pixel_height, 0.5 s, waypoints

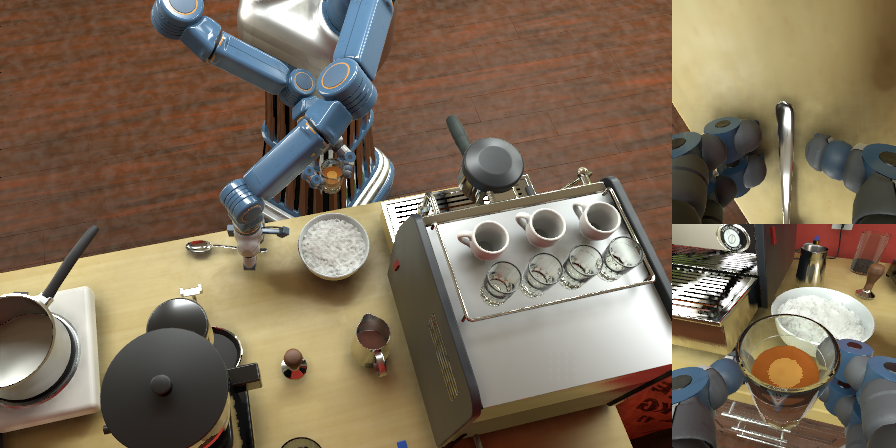R 23 1254 774, 38 34 -86, -91 0 -40, 44, tips 0 -33 116, 15 33 117, -15 34 117. L -160 1356 636, 0 100 0, 0 0 -100, 27, tips 0 26 107, 15 -24 109, -15 -24 109. Camera 1357, 2 89 46, 100 -3 0

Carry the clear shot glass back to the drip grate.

R331174103500500500485t500509498i501492498m500492498 L251247001500500500491t500495500i500505500m500504500
